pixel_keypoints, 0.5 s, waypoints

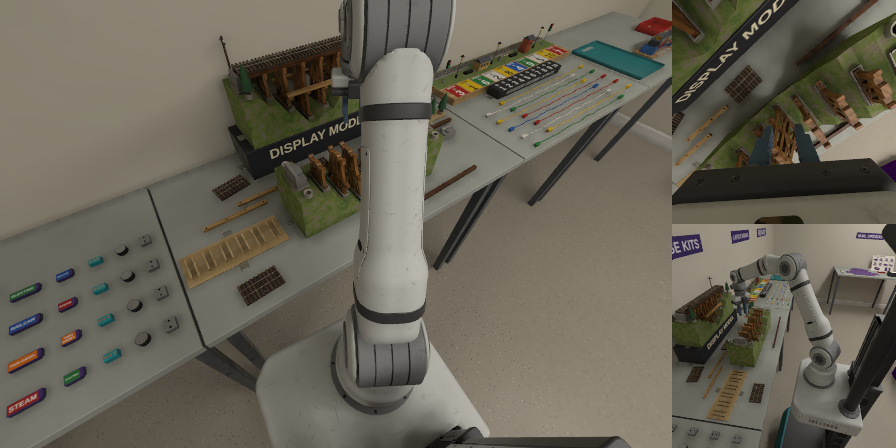R 46 -285 771, 1 60 80, 100 0 -1, 28. Base. Head -27 53. Camera 676, 0 -60 -80

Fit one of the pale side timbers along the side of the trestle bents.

R448305504448364515461373493
